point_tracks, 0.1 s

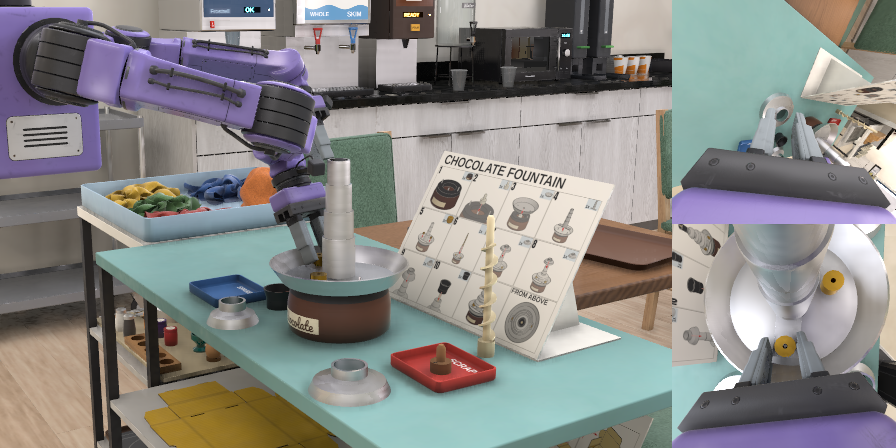R -29 52 1628, 35 93 -14, -70 16 -70, 36. L -30 -139 1949, 36 91 -20, 57 -38 -73, 26. Base. Camera 537, 0 -97 -23
0: (294.6, 189.8, 1.644)
1: (329.6, 250.0, 1.647)
2: (306.8, 255.9, 1.608)
10: (300.6, 105.9, 1.973)
11: (326.8, 151.9, 1.933)
12: (314.7, 161.4, 1.966)
base: (0.000, 0.000, 0.000)

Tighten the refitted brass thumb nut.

0: (284.4, 193.7, 1.616)
1: (322.0, 249.5, 1.653)
2: (314.1, 257.7, 1.600)
10: (300.6, 106.1, 1.973)
11: (326.8, 152.1, 1.933)
12: (314.7, 161.6, 1.966)
